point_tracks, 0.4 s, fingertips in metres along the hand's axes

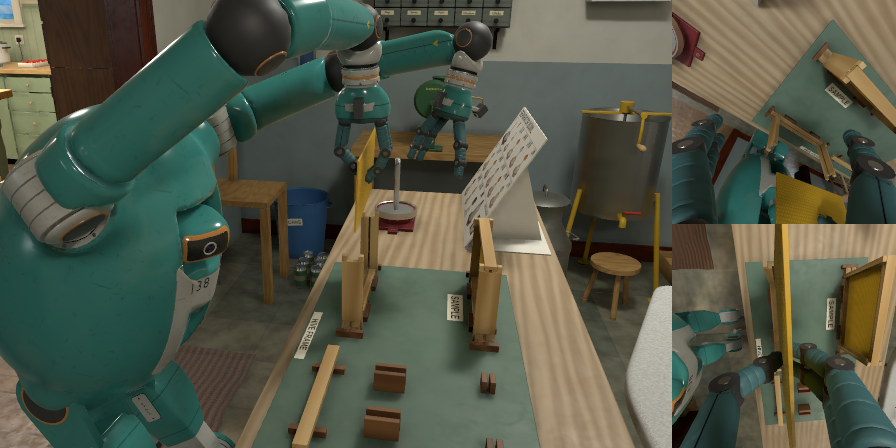R 50 -89 997, 7 92 40, 98 1 -19, 0, tips 0 -8 145, 12 7 146, -12 7 147. L 199 -123 1157, -25 94 25, 42 33 -85, 126, tips 0 75 145, 12 -74 147, -12 -74 147. Base. Camera 534, 0 -94 -35
0: (361.0, 100.2, 0.950)
1: (358.6, 170.6, 0.999)
2: (370.3, 170.5, 0.995)
3 thumb: (0.000, -0.008, 0.145)
4 index: (0.012, 0.007, 0.146)
5 middle: (-0.012, 0.007, 0.147)
10: (453.5, 100.6, 1.127)
11: (457.5, 170.2, 1.095)
12: (415.8, 152.1, 1.219)
13 thumb: (0.000, 0.075, 0.145)
14 index: (0.012, -0.074, 0.147)
15 middle: (-0.012, -0.074, 0.147)
base: (0.000, 0.000, 0.000)

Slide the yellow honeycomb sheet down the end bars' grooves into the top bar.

0: (356.3, 112.3, 0.976)
1: (354.3, 180.2, 1.026)
2: (365.6, 180.2, 1.022)
3 thumb: (0.000, 0.004, 0.139)
4 index: (0.012, -0.003, 0.142)
5 middle: (-0.012, -0.003, 0.143)
10: (453.7, 101.0, 1.127)
11: (457.7, 170.6, 1.095)
12: (416.0, 152.5, 1.219)
